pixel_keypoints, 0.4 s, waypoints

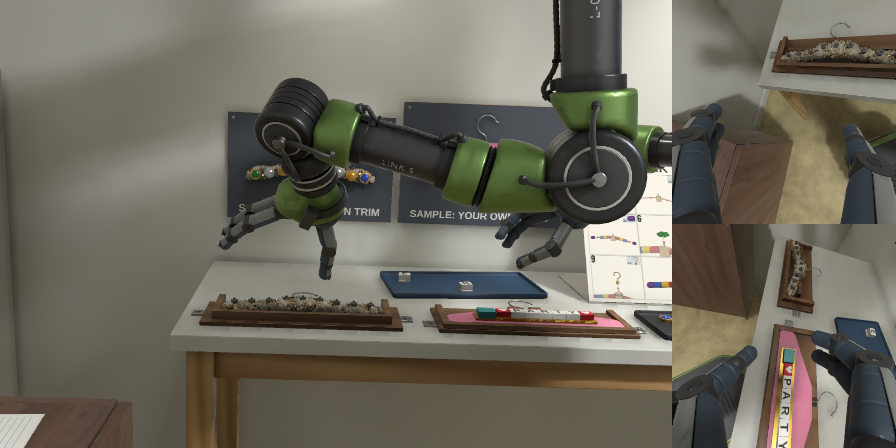R 295 39 1206, -77 61 19, -15 -46 87, 59, tips 0 -39 145, 12 38 146, -12 38 146. L -81 41 1031, -42 63 65, 90 35 25, 126, tips 0 75 145, 12 -74 147, -12 -74 147. Base. Camera 422, 4 -98 -20

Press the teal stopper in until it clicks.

R737468501686554499668516502t500500500i500500500m500500500 L476459500 B500500500
